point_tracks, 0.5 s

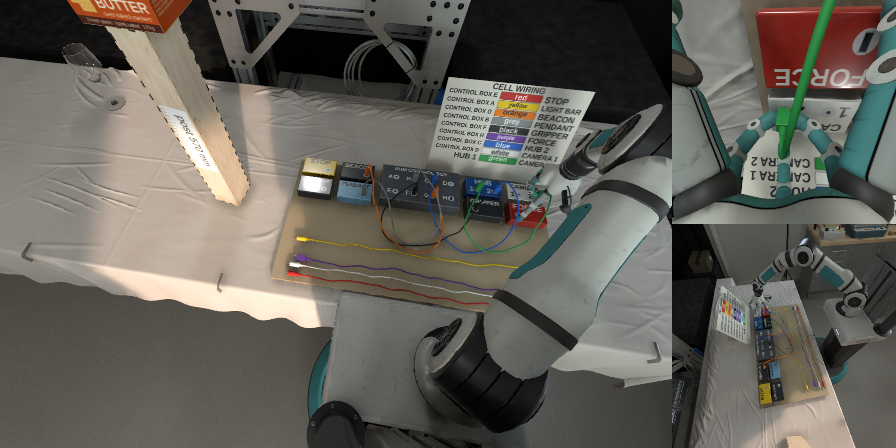R 639 -90 959, 7 35 93, -44 -83 34, 111, tips 0 -118 127, 112 -37 129, 9 9 142, -35 48 146, -13 -6 143. Base. Camera 870, 0 -47 -88
0: (562.3, 175.5, 0.847)
1: (552.7, 211.4, 0.937)
2: (524.7, 178.1, 0.981)
3: (0.000, -0.118, 0.127)
4: (0.112, -0.037, 0.129)
5: (0.009, 0.009, 0.142)
6: (-0.035, 0.048, 0.146)
7: (-0.013, -0.006, 0.143)
base: (0.000, 0.000, 0.000)

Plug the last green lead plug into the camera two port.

0: (562.5, 176.0, 0.847)
1: (554.0, 213.4, 0.934)
2: (523.7, 177.4, 0.983)
5: (0.013, 0.014, 0.142)
6: (-0.041, 0.057, 0.146)
7: (-0.019, -0.008, 0.143)
